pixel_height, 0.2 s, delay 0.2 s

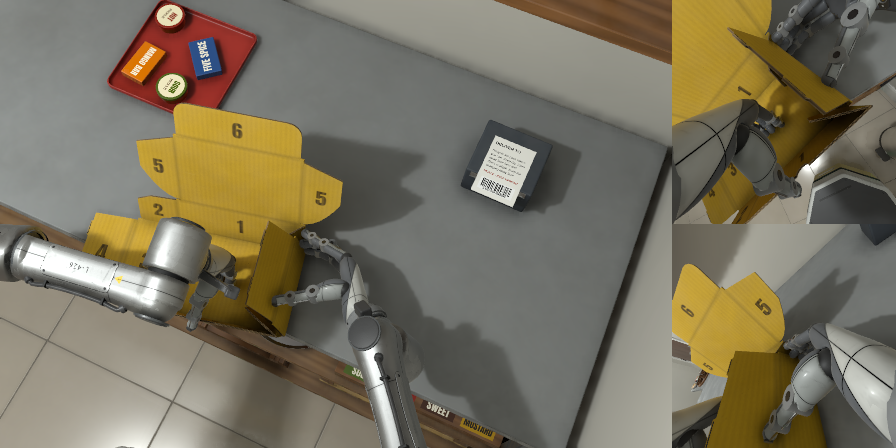R -78 1177 389, -93 21 28, 34 34 88, 104, tips 8 -16 131, 26 117 133, 7 110 136, -11 113 131. L -217 1204 332, -22 86 -46, -33 -51 -79, 96, tips 11 -2 134, 25 -113 135, 1 -115 134, -12 -113 131. Base. Camera 1253, -1 93 37, 100 1 0

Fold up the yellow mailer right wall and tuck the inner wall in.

R299250070503519497488t501512504i497480505m499500500r500500500 L210307037493502500505t501494500i501500500m507478495r501500500 B500500500
